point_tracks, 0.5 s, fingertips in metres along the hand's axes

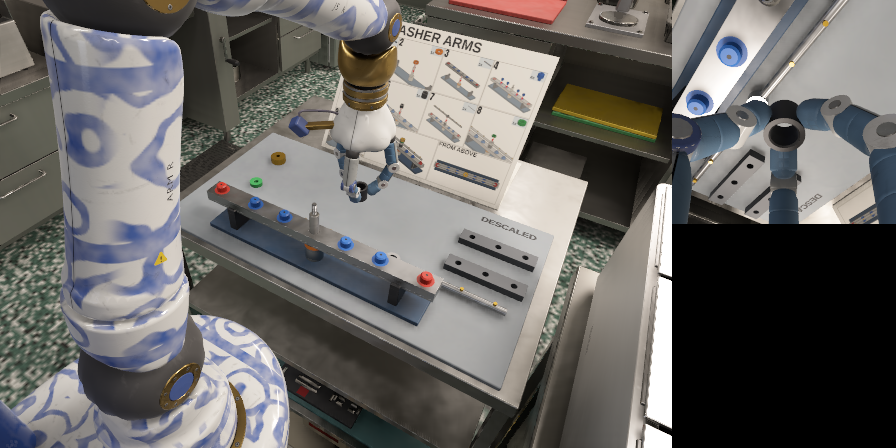R 37 -57 706, -1 72 69, 40 -63 67, 19, tips 0 -17 146, 16 8 146, -15 9 146. Base. Camera 598, 3 -73 -68
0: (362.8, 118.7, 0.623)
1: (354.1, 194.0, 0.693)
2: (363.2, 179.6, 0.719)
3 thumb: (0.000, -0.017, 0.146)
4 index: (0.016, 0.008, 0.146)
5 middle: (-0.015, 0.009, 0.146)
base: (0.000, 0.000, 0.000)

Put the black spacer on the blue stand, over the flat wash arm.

0: (320.8, 114.1, 0.600)
1: (316.5, 189.7, 0.674)
2: (325.2, 181.2, 0.689)
3 thumb: (0.000, -0.008, 0.142)
4 index: (0.004, 0.002, 0.140)
5 middle: (-0.004, 0.002, 0.140)
